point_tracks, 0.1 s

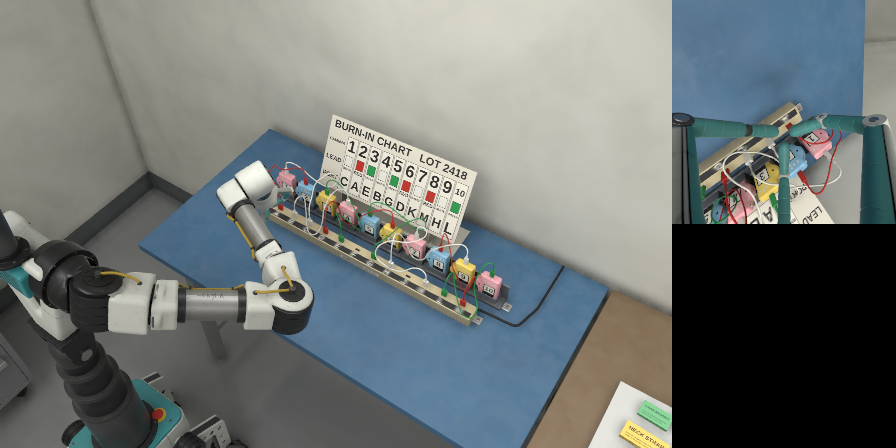R -192 -41 1933, 2 23 97, 6 -97 23, 16, tips 0 -14 167, 13 7 167, -12 7 168. Base. Camera 2300, -4 -66 -75
0: (263.3, 197.7, 1.816)
1: (267.8, 214.9, 1.929)
2: (268.9, 202.8, 1.937)
3: (0.000, -0.014, 0.167)
4: (0.013, 0.007, 0.167)
5: (-0.012, 0.007, 0.168)
base: (0.000, 0.000, 0.000)

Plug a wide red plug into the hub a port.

0: (255.2, 197.3, 1.798)
1: (260.0, 220.1, 1.903)
2: (263.0, 208.6, 1.916)
4: (0.013, 0.007, 0.168)
5: (-0.013, 0.007, 0.168)
